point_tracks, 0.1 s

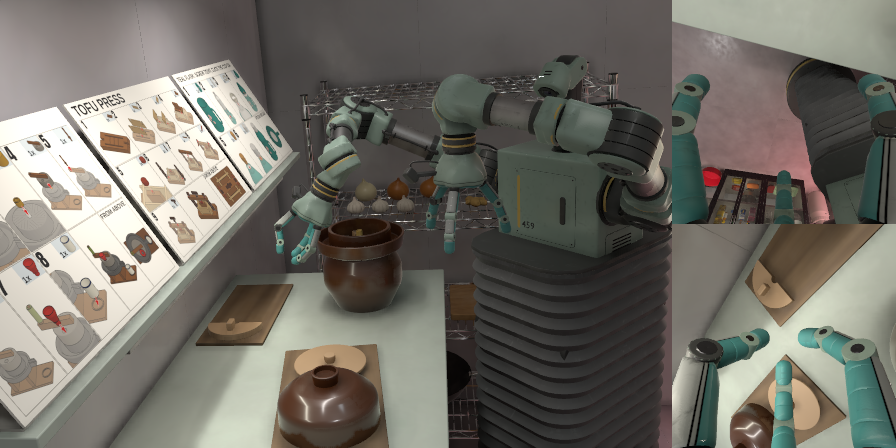R -101 66 1535, -46 86 23, 88 43 19, 33, tips 0 -25 147, 22 12 146, -21 12 147. L 231 13 1237, 9 95 30, -58 -20 79, 142, tips 0 82 147, 71 -41 147, -71 -41 147. Base. Camera 1524, -8 -95 -30
0: (314.6, 206.4, 1.507)
1: (280.0, 247.0, 1.530)
2: (301.0, 256.7, 1.540)
3: (0.000, -0.025, 0.147)
4: (0.022, 0.012, 0.146)
5: (-0.021, 0.012, 0.147)
10: (458.8, 166.3, 1.201)
11: (430.5, 221.5, 1.302)
12: (494.5, 239.7, 1.173)
13: (0.000, 0.082, 0.147)
14: (0.071, -0.041, 0.147)
15: (-0.071, -0.041, 0.147)
base: (0.000, 0.000, 0.000)

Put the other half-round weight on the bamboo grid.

0: (302.8, 217.5, 1.535)
1: (271.1, 261.6, 1.522)
2: (291.5, 269.9, 1.544)
5: (-0.022, 0.012, 0.147)
10: (458.8, 166.4, 1.201)
11: (430.4, 221.6, 1.302)
12: (494.5, 239.9, 1.173)
